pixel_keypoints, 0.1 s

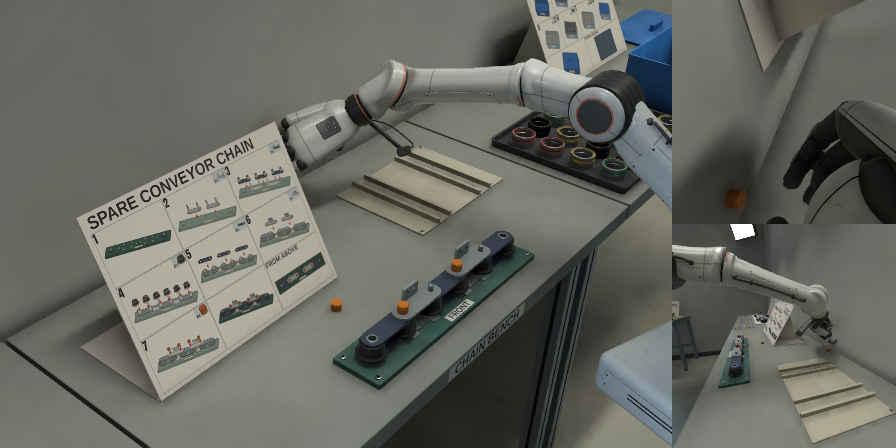R -100 -106 1850, -52 34 78, -69 37 -62, 17, tips 24 39 155, 25 93 156, 9 61 105, -14 57 94, -30 56 85. Base. Camera 968, 3 -84 -54

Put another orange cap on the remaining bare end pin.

R481394505454421503444429505t500500500i500500500m500500500r500500500l500500500
